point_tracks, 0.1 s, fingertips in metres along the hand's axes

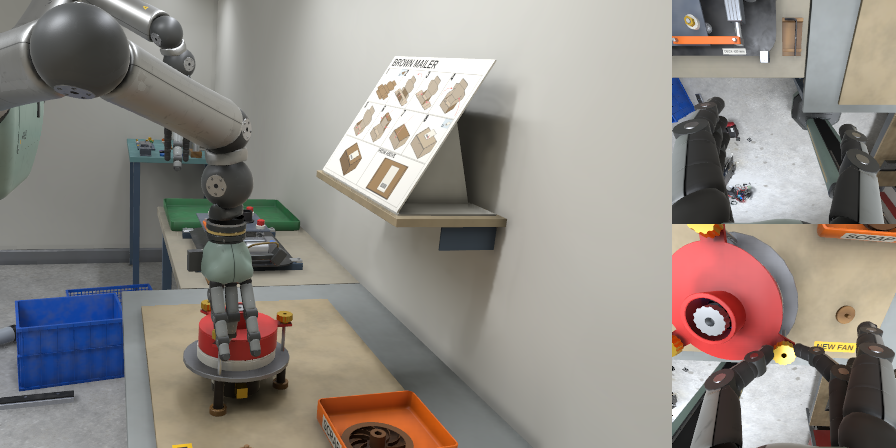R -176 164 1032, -7 97 23, 44 24 -87, 19, tips 0 -20 144, 23 86 142, 0 17 146, -23 84 143. L -395 -160 1637, -8 97 23, 24 24 -94, 126, tips 0 76 145, 23 -74 147, 0 -74 147, -23 -74 147. Base. Camera 572, 8 -97 -23
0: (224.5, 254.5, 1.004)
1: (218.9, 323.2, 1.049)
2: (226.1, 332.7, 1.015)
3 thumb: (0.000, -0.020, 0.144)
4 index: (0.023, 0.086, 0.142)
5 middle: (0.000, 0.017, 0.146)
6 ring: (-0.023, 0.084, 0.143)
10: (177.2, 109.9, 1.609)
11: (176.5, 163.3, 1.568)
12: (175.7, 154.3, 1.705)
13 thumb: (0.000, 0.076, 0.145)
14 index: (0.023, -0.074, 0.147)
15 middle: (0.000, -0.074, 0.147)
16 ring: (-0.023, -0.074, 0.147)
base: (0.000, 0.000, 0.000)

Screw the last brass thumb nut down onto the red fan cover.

0: (223.8, 255.8, 1.003)
1: (223.3, 326.2, 1.043)
2: (219.9, 332.3, 1.019)
3 thumb: (0.000, -0.006, 0.139)
5 middle: (0.000, -0.005, 0.136)
6 ring: (-0.023, 0.089, 0.140)
10: (177.1, 109.8, 1.608)
11: (176.4, 163.2, 1.568)
12: (175.7, 154.3, 1.705)
